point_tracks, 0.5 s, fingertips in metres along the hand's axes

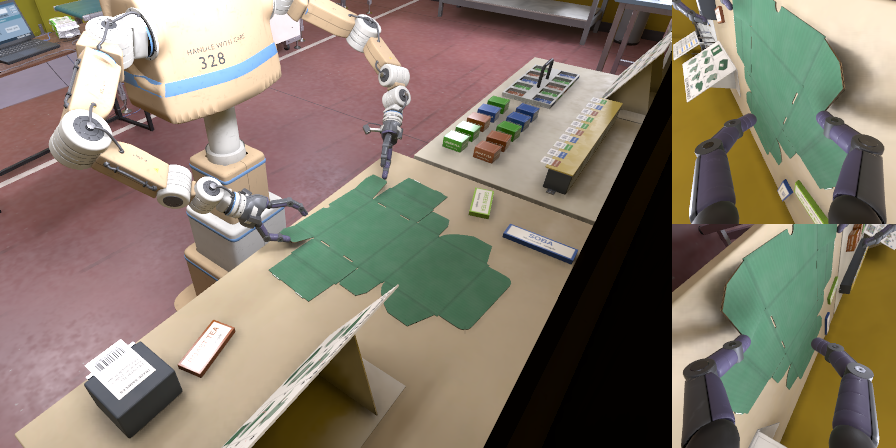R -105 2 1178, 81 28 51, 52 -75 -42, 72, tips 0 -48 146, 0 40 147. L 142 -164 1373, -19 94 -28, 15 31 94, 71, tips 0 47 146, 0 -41 147. Base. Camera 831, -1 -77 -64
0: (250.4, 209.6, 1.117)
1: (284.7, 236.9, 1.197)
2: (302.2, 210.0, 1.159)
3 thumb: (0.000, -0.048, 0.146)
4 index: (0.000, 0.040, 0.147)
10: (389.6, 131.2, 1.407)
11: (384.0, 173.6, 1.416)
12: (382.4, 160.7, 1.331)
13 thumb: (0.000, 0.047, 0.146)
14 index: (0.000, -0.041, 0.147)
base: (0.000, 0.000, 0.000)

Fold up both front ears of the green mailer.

0: (266.4, 190.9, 1.127)
1: (300.6, 217.2, 1.206)
2: (316.5, 192.1, 1.170)
3 thumb: (0.000, -0.040, 0.146)
10: (379.1, 129.2, 1.360)
11: (372.4, 172.4, 1.364)
12: (370.5, 159.3, 1.285)
13 thumb: (0.000, 0.040, 0.146)
